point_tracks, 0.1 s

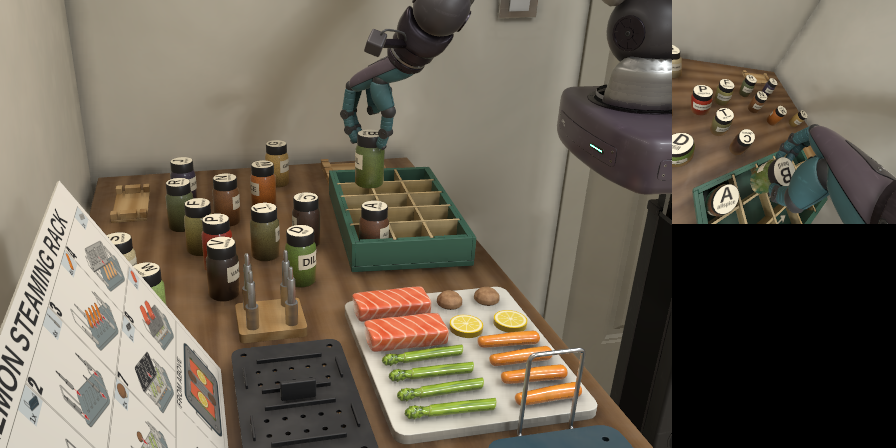R 50 -136 1133, 0 90 43, -71 -31 64, 34, tips 15 20 124, 24 68 125, 6 70 125, -10 43 56, -22 42 51. Base. Camera 1408, 1 -90 -43
0: (369.4, 58.3, 1.081)
1: (380.3, 139.5, 1.115)
2: (354.9, 131.6, 1.150)
3: (0.015, 0.020, 0.124)
4: (0.024, 0.068, 0.125)
5: (0.006, 0.070, 0.125)
6: (-0.010, 0.043, 0.056)
7: (-0.022, 0.042, 0.051)
base: (0.000, 0.000, 0.000)

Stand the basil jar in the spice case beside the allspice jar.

0: (366.8, 84.3, 1.096)
1: (374.8, 162.1, 1.136)
2: (356.8, 156.0, 1.160)
3: (0.016, 0.037, 0.120)
4: (0.023, 0.060, 0.124)
5: (0.006, 0.062, 0.123)
6: (-0.010, 0.044, 0.056)
7: (-0.021, 0.041, 0.051)
